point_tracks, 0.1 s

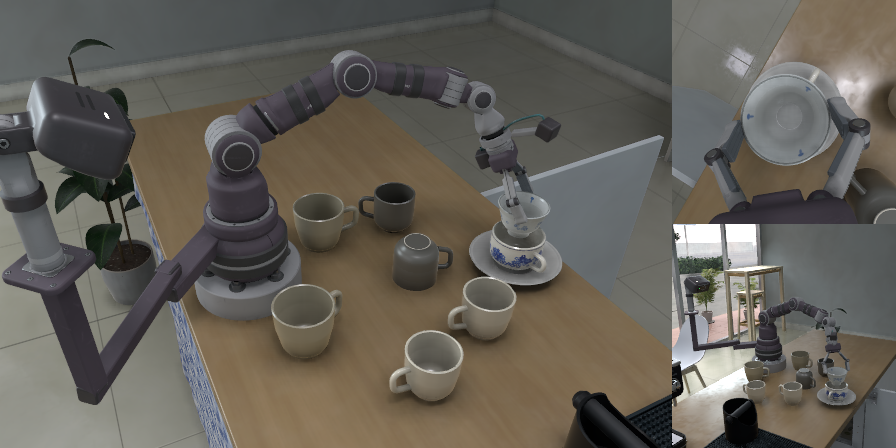R 295 -31 954, 47 81 36, -35 55 -76, 77. Camera 654, -1 -81 -58
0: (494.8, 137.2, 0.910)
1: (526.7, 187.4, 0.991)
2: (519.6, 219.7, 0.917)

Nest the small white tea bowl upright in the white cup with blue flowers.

0: (495.3, 137.5, 0.911)
1: (527.0, 188.4, 0.990)
2: (520.6, 219.0, 0.920)
